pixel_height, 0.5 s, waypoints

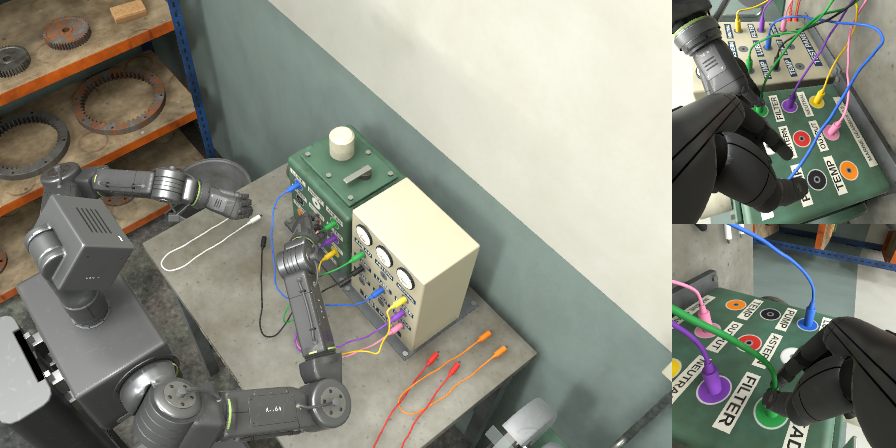R -47 1257 891, 65 57 51, -62 0 78, 0, tips 15 32 104, 14 47 106, 6 38 53, -8 35 47, -18 35 43. L -234 1242 948, 42 69 59, -82 0 58, 9, tips 12 -24 104, 13 -55 105, 5 -36 62, -8 -34 56, -18 -33 50. Base. Camera 1464, -1 81 59, 100 1 0

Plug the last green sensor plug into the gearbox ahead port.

R319230206500500500500t499509497i501491496m500500500r500500500l501499501 L244206222500500500500t500500500i500500500m500500500r500500500l500500500 B500500500
